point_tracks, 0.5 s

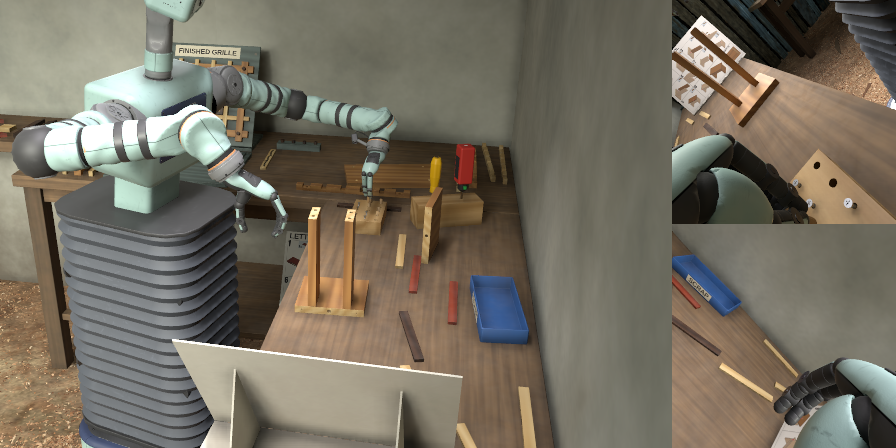R -134 7 1366, -2 91 41, 99 8 -13, 45, tips 13 10 104, 18 68 106, 4 68 105. L 89 -86 2144, -2 92 40, 23 -38 89, 0, tips 13 -34 104, 18 -42 105, 3 -46 106. Base. Camera 893, 2 -91 -41
0: (257.4, 163.2, 1.317)
1: (241.4, 225.7, 1.370)
2: (277.0, 228.5, 1.362)
3: (0.013, 0.010, 0.104)
4: (0.018, 0.068, 0.106)
5: (0.004, 0.068, 0.105)
10: (368.7, 151.0, 2.097)
11: (367.8, 190.9, 2.153)
12: (366.4, 193.4, 2.135)
13: (0.013, -0.034, 0.104)
14: (0.018, -0.042, 0.105)
15: (0.003, -0.046, 0.106)
base: (0.000, 0.000, 0.000)

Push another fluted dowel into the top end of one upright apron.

0: (257.3, 163.3, 1.317)
1: (241.4, 225.8, 1.370)
2: (276.9, 228.6, 1.362)
10: (366.3, 143.4, 1.990)
11: (365.5, 185.8, 2.045)
12: (363.9, 188.3, 2.027)
13: (0.012, -0.040, 0.102)
14: (0.017, -0.041, 0.105)
15: (0.004, -0.041, 0.103)
